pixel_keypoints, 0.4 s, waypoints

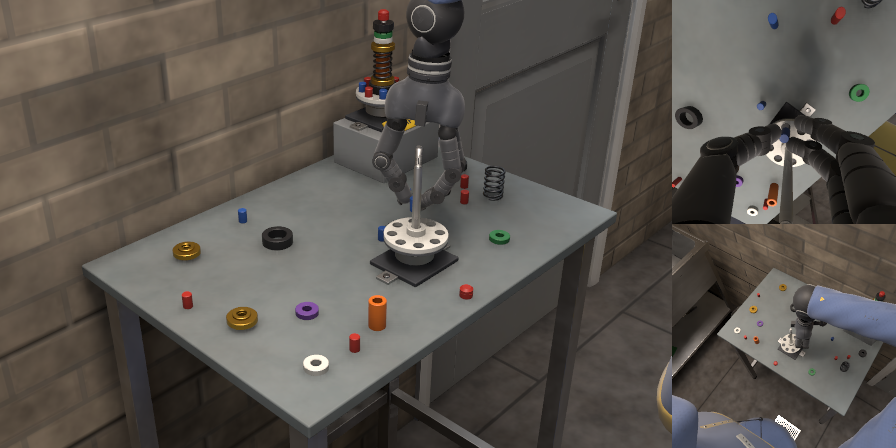R 117 -47 1266, -6 89 46, 98 15 -16, 11, tips 0 -15 176, 15 22 178, -15 14 175. Camera 686, -1 -87 -50

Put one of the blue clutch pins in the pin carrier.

R586338500571451499584453500t500503499i500500500m500496499
